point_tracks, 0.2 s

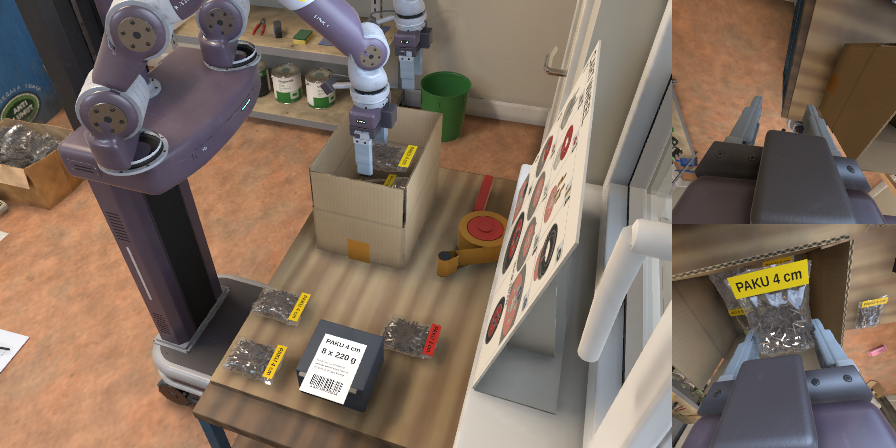R 71 -133 1086, 8 73 68, -38 65 -65, 74. L 179 -346 1309, 12 74 67, -36 66 -66, 60. Base. Camera 896, -6 -72 -69
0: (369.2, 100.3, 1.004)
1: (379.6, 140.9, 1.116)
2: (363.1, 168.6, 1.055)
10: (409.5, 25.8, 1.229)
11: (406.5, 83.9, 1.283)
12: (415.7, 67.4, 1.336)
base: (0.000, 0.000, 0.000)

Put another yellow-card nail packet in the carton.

0: (373.8, 129.8, 1.042)
1: (381.4, 166.7, 1.153)
2: (367.0, 192.8, 1.097)
10: (409.9, 26.0, 1.229)
11: (406.8, 84.0, 1.283)
12: (416.0, 67.6, 1.336)
